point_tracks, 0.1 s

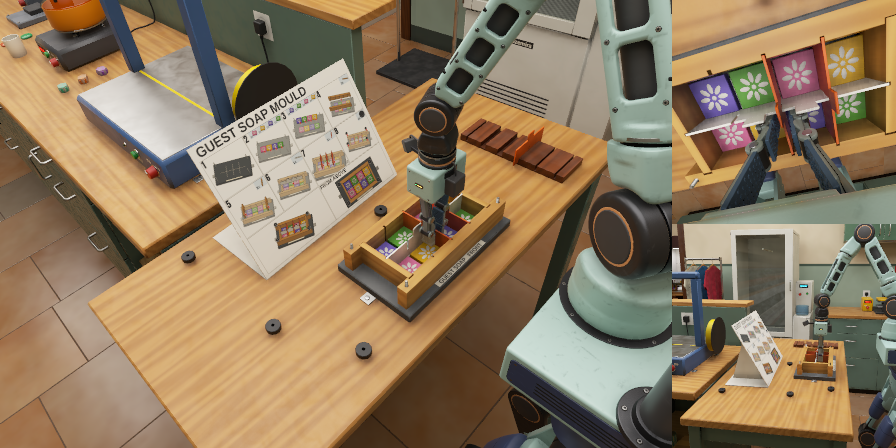R 193 16 972, 11 71 70, 71 -54 44, 16. Base. Camera 774, -10 -70 -70
0: (434.6, 185.0, 0.888)
1: (426.7, 236.1, 0.964)
2: (438.0, 226.2, 0.980)
base: (0.000, 0.000, 0.000)

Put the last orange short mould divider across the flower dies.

0: (435.4, 173.6, 0.870)
1: (427.2, 226.5, 0.946)
2: (438.8, 216.5, 0.962)
